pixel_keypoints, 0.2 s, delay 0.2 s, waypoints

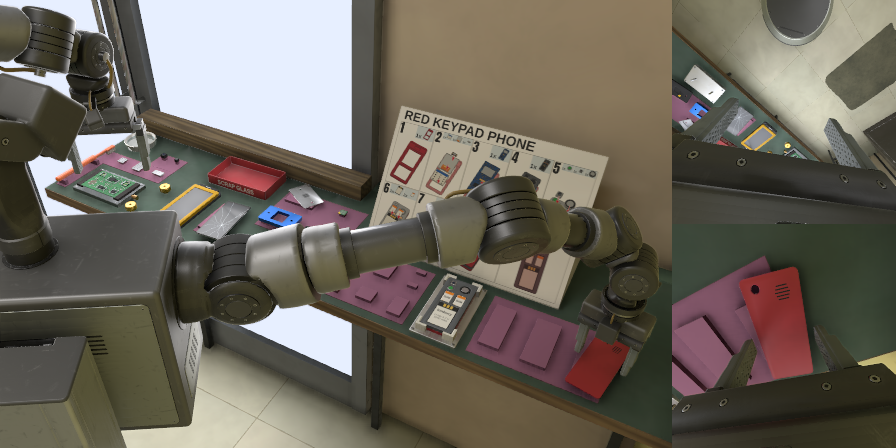R 482 239 1158, 2 79 61, 76 39 -52, 74. L -400 -107 1144, 1 79 61, -100 5 -4, 110. Base. Camera 941, -1 -79 -61

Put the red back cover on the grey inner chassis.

R780626501739677501789715501 L259319500 B500500500
